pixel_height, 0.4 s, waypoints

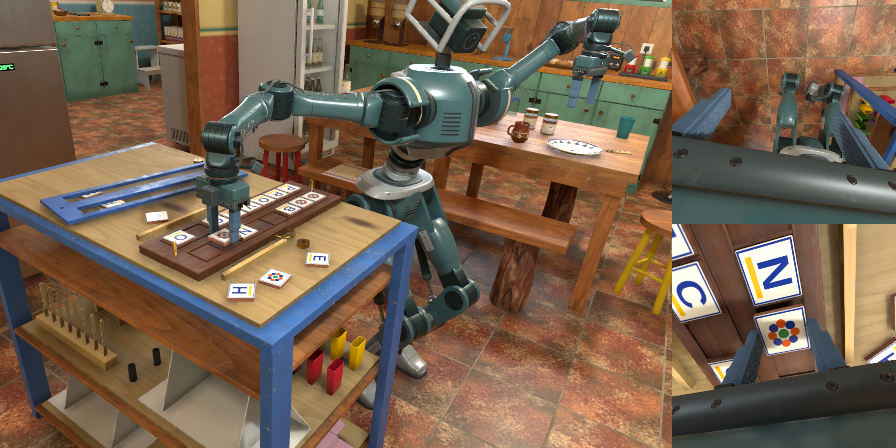R -208 495 952, 0 100 0, 84 0 -54, 49. L 707 247 1399, 0 100 0, -74 0 -67, 110. Base. Camera 557, 3 43 90, 100 -7 0

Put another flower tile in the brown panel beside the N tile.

R224234054500500501491 L580100310 B499500500
